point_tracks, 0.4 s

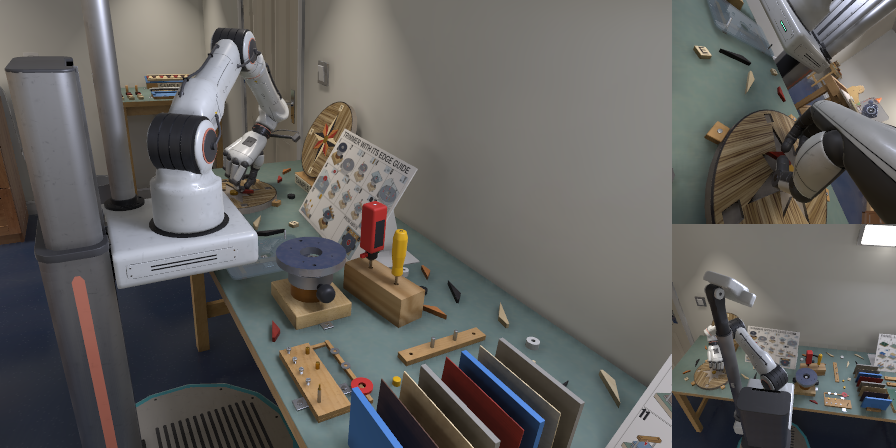R -313 -111 1617, -26 87 42, -42 29 -86, 0, tips 24 49 154, 26 79 157, 9 62 97, -14 59 86, -31 57 78. Base. Camera 1434, 4 -91 -41
0: (248.0, 156.3, 1.567)
1: (243.1, 188.9, 1.626)
2: (239.6, 190.3, 1.609)
3: (0.024, 0.049, 0.154)
4: (0.026, 0.079, 0.157)
5: (0.009, 0.062, 0.097)
6: (-0.014, 0.059, 0.086)
7: (-0.031, 0.057, 0.078)
base: (0.000, 0.000, 0.000)

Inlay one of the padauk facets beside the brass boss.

0: (247.7, 157.9, 1.569)
1: (242.9, 190.4, 1.628)
2: (239.3, 191.9, 1.611)
3: (0.025, 0.052, 0.153)
4: (0.027, 0.077, 0.155)
6: (-0.014, 0.059, 0.085)
7: (-0.030, 0.057, 0.078)
